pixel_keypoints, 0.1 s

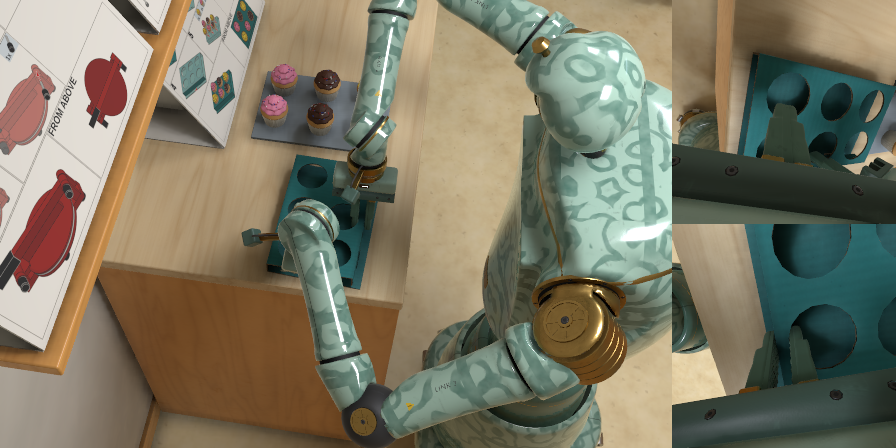R 48 -6 1526, -4 72 69, -99 -12 6, 13. L -68 40 1439, -13 15 98, 19 -97 17, 0. Base. Camera 1326, 2 -53 -85

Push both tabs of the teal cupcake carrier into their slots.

R529421501529495501519492500 L466519520461524518458540518 B500500500
